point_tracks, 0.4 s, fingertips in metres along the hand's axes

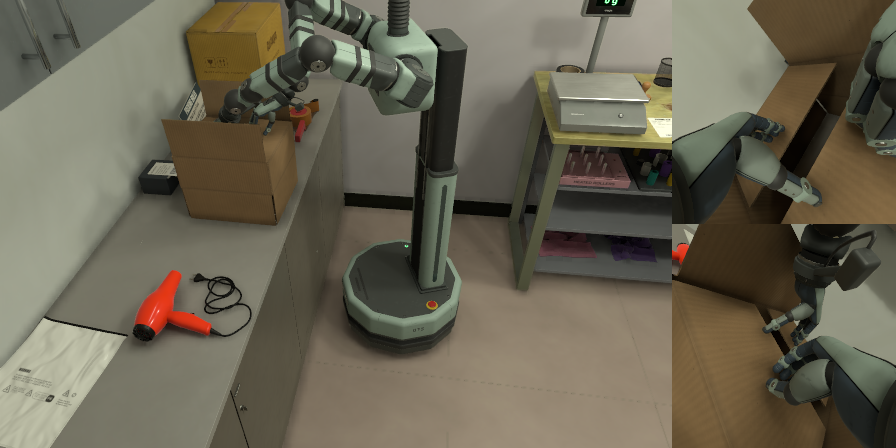R -240 -299 1662, -17 82 55, -95 0 -31, 9, tips 14 30 104, 18 51 105, 3 52 105, -11 53 102. L -344 -265 1636, 10 70 71, 85 31 -42, 81, tips 13 10 103, 17 -87 105, 3 -91 105, -10 -90 102. Base. Camera 1895, -4 -76 -64
0: (264.7, 95.9, 1.596)
1: (265.5, 131.3, 1.667)
2: (256.6, 130.9, 1.658)
3 thumb: (0.014, 0.030, 0.104)
4 index: (0.018, 0.051, 0.105)
5 middle: (0.003, 0.052, 0.105)
6 ring: (-0.011, 0.053, 0.102)
10: (217.7, 108.0, 1.550)
11: (239.7, 144.0, 1.614)
12: (215.8, 136.4, 1.657)
13 thumb: (0.013, 0.010, 0.103)
14 index: (0.017, -0.087, 0.105)
15 middle: (0.003, -0.091, 0.105)
16 ring: (-0.010, -0.090, 0.102)
base: (0.000, 0.000, 0.000)

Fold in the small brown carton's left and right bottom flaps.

0: (263.5, 92.1, 1.592)
1: (264.7, 127.8, 1.662)
2: (256.0, 127.5, 1.653)
3 thumb: (0.012, 0.030, 0.105)
4 index: (0.018, 0.047, 0.105)
5 middle: (0.004, 0.047, 0.105)
6 ring: (-0.011, 0.048, 0.102)
10: (217.7, 108.7, 1.552)
11: (239.9, 144.6, 1.615)
12: (215.9, 137.3, 1.658)
13 thumb: (0.013, 0.011, 0.103)
14 index: (0.018, -0.089, 0.104)
15 middle: (0.002, -0.084, 0.107)
